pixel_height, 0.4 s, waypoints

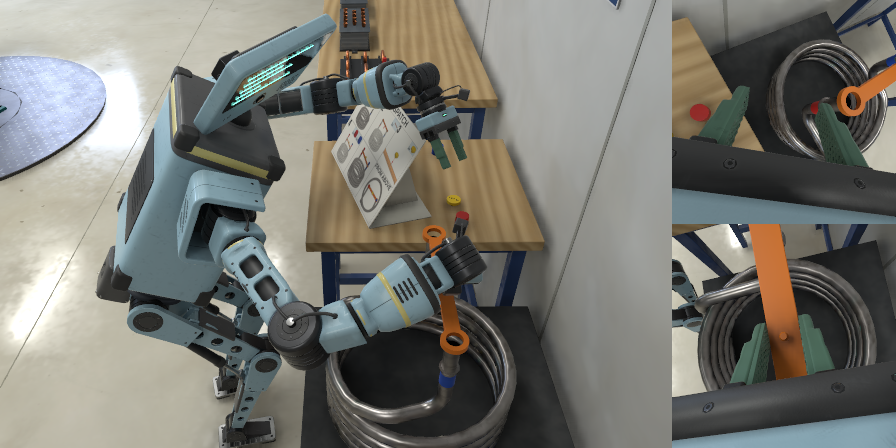R 210 846 830, 3 81 59, 100 -3 -1, 29. L 270 750 1139, 38 76 -52, -65 -17 -74, 66. Base. Camera 1027, -1 64 77, 100 2 0

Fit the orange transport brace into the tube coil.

R442282168500500500472 L453158276
